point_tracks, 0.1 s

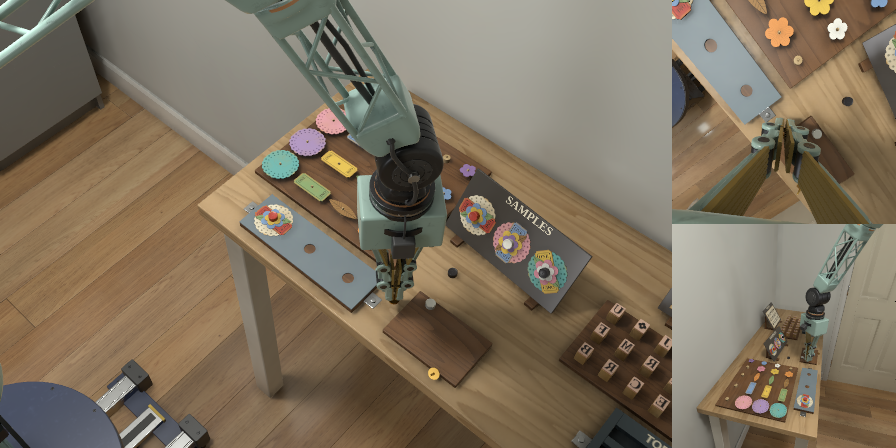R 94 100 1307, 1 58 81, 100 -5 2, 2. Base. Camera 1185, -1 -58 -81
0: (396.4, 242.5, 1.210)
1: (386.2, 284.6, 1.307)
2: (399.8, 283.9, 1.308)
base: (0.000, 0.000, 0.000)

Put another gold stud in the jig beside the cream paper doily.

0: (372.2, 225.0, 1.228)
1: (364.2, 267.8, 1.325)
2: (376.3, 267.1, 1.325)
